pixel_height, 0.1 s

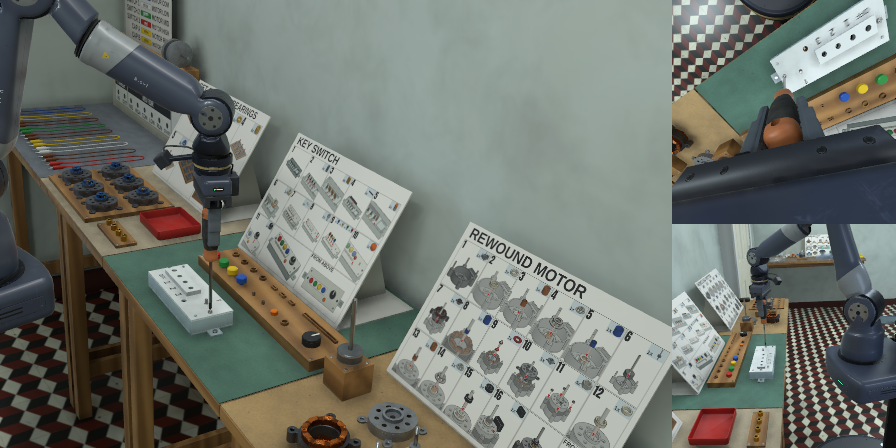R -182 553 1240, 0 100 0, -34 0 94, 33. Base. Camera 747, 3 38 92, 100 -8 0

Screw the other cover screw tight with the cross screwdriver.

R210233194500500500467 B500500500
